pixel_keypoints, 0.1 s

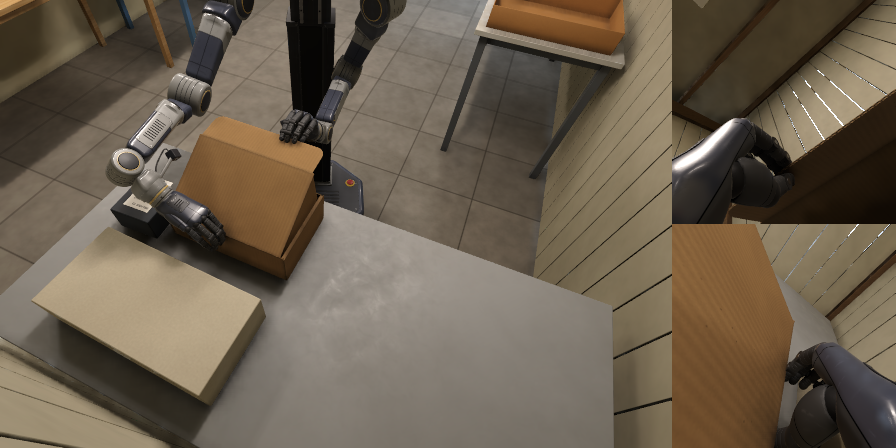R -311 26 918, 20 66 72, 88 19 -42, 58, tips 12 9 124, 18 81 125, 4 84 125, -12 84 121, -27 87 110. L -131 -215 951, -35 72 -60, -5 62 78, 0, tips 14 -43 123, 21 -55 125, 5 -55 126, -13 -56 123, -29 -53 110. Base. Camera 1642, 4 -59 -81

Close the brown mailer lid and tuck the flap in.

R352463503364508505389518502t503502500i503502500m500500500r500500500 L465342503447385506446376506t504475487i499515493m500510495r501508497l501503499 B500500500
